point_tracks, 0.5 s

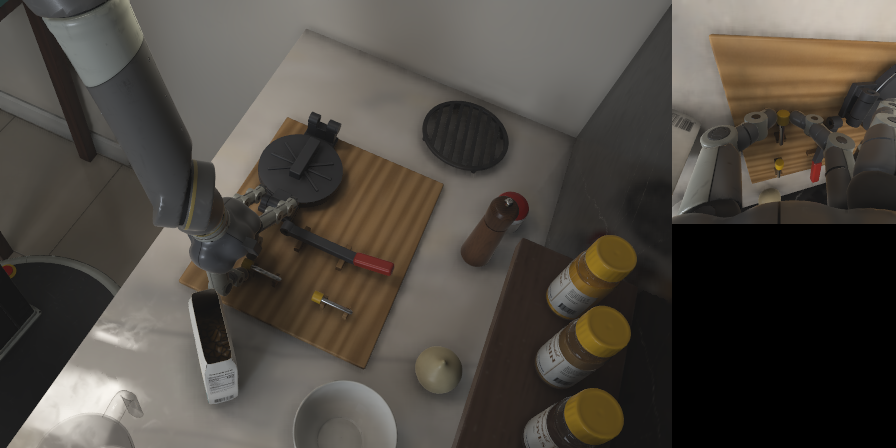R -150 62 1027, 14 36 92, 41 -87 27, 16, tips 0 -22 176, 30 121 160, 0 17 178, -30 121 160. Camera 962, 12 -52 -85
0: (221.7, 235.8, 0.917)
1: (239.4, 270.0, 1.023)
2: (249.1, 251.0, 1.032)
3: (0.000, -0.022, 0.176)
4: (0.030, 0.121, 0.160)
5: (0.000, 0.017, 0.178)
6: (-0.030, 0.121, 0.160)

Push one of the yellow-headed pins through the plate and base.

0: (221.7, 235.7, 0.917)
1: (241.6, 265.8, 1.025)
2: (247.0, 255.1, 1.030)
3: (0.000, -0.005, 0.169)
4: (0.030, 0.116, 0.165)
5: (0.000, -0.008, 0.166)
6: (-0.030, 0.115, 0.165)
